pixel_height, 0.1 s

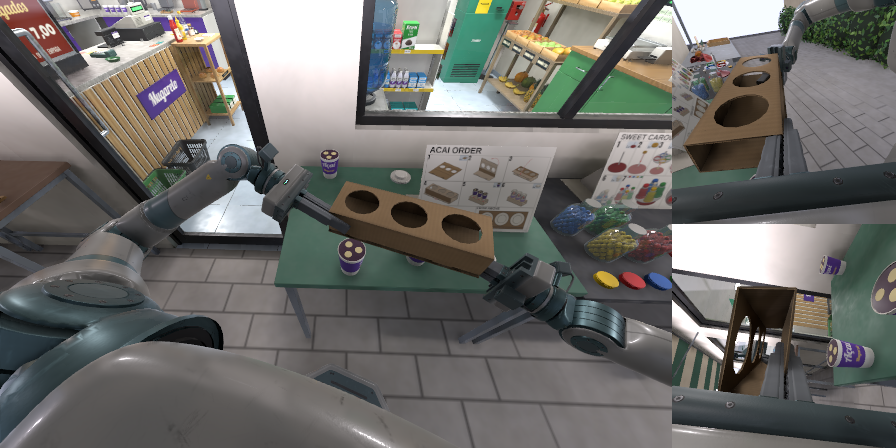R 237 406 277, -75 0 66, 1 100 0, 2. L 18 379 309, 86 37 -36, -37 -5 -93, 2. Base. Head 21 50. Camera 670, 0 77 64, 100 0 0

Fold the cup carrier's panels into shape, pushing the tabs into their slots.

R443243264499499501498 L344225284504499500498 B500500500
